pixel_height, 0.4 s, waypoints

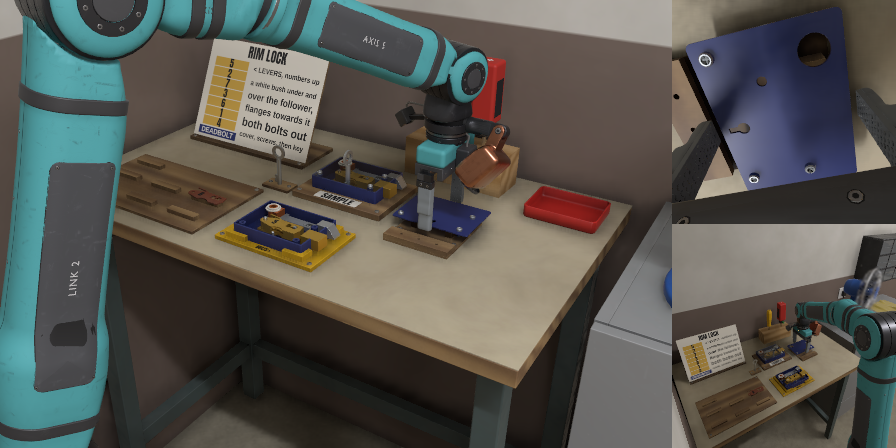R 168 554 1082, 0 100 0, 55 0 84, 104. Camera 582, 0 47 88, 100 0 0

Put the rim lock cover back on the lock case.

R441207027500500500486
